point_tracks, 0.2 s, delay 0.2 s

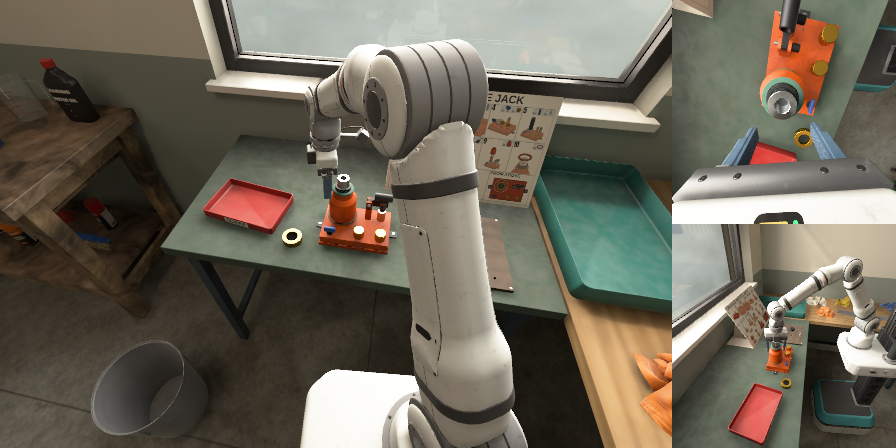R -25 -108 792, 0 65 76, 10 76 -65, 74. Base. Camera 684, 0 -66 -75
0: (324.5, 143.8, 0.700)
1: (324.1, 171.0, 0.822)
2: (326.9, 194.6, 0.761)
base: (0.000, 0.000, 0.000)

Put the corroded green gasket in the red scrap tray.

0: (342.9, 142.2, 0.700)
1: (342.7, 169.6, 0.822)
2: (341.4, 193.2, 0.761)
